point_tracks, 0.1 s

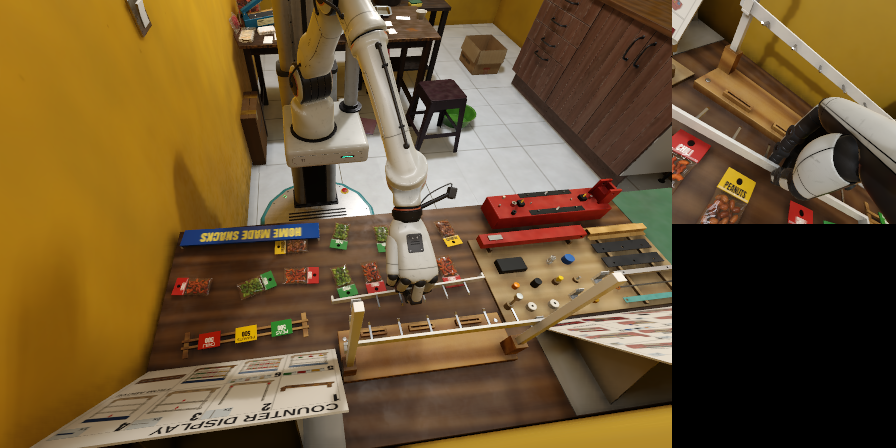R 187 159 753, 0 66 75, 11 74 -66, 0, tips 21 56 177, 35 76 179, 8 78 178, -14 61 79, -31 60 72. Base. Camera 743, 1 -61 -79
0: (420.0, 258.9, 0.663)
1: (408.8, 282.9, 0.759)
2: (411.0, 290.0, 0.746)
3: (0.021, 0.056, 0.177)
4: (0.035, 0.076, 0.179)
5: (0.008, 0.078, 0.178)
6: (-0.014, 0.061, 0.079)
7: (-0.031, 0.060, 0.072)
base: (0.000, 0.000, 0.000)

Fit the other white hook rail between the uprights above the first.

0: (425.5, 251.8, 0.651)
1: (415.5, 277.2, 0.747)
2: (418.0, 284.2, 0.734)
3: (0.023, 0.074, 0.171)
4: (0.032, 0.066, 0.175)
5: (0.008, 0.071, 0.174)
6: (-0.014, 0.062, 0.079)
